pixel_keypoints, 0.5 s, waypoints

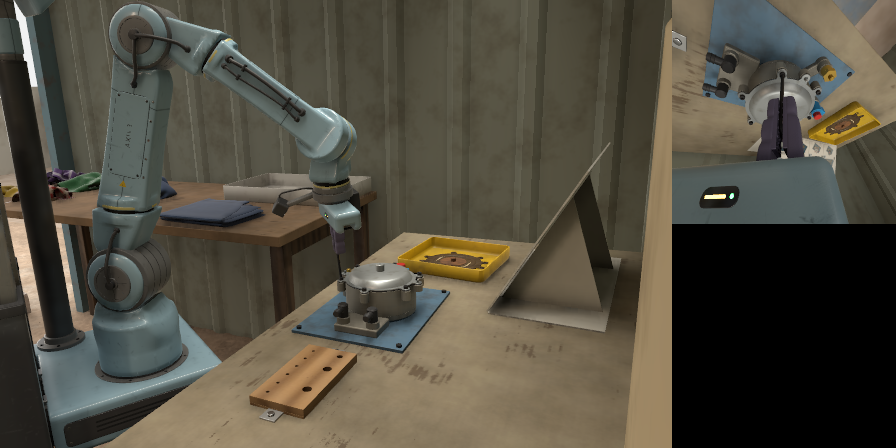R 5 37 953, 10 92 38, -31 -33 89, 3. Base. Camera 405, -4 -97 -24

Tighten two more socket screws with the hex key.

R499432516503532507505527503 B500500500
